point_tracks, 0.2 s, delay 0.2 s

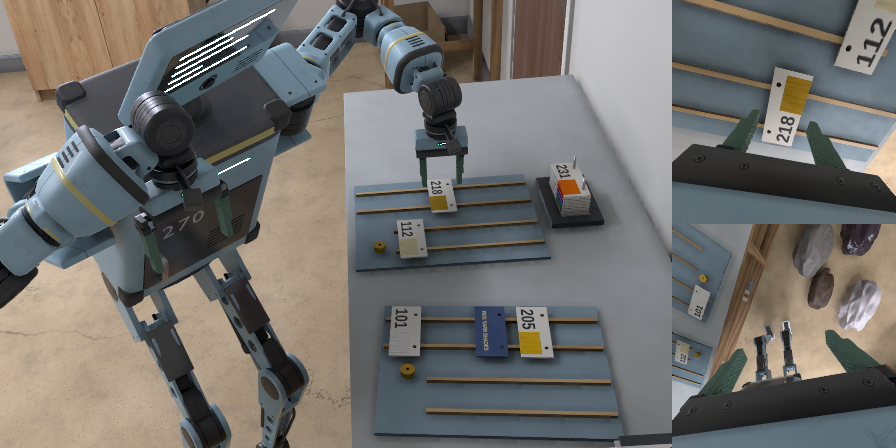R -213 32 1209, 9 80 59, -77 44 -47, 110. L 237 -101 1823, 10 80 59, -100 7 6, 66. Base. Camera 1088, -9 -80 -59
0: (174.7, 177.2, 1.137)
1: (227.7, 225.3, 1.239)
2: (153.2, 264.6, 1.178)
10: (439.7, 131.6, 1.752)
11: (421.5, 179.5, 1.825)
12: (460.0, 176.5, 1.820)
base: (0.000, 0.000, 0.000)

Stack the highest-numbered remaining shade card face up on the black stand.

0: (174.8, 177.2, 1.137)
1: (227.7, 225.3, 1.239)
2: (153.3, 264.6, 1.178)
10: (439.7, 145.6, 1.774)
11: (421.7, 192.5, 1.848)
12: (459.7, 189.4, 1.843)
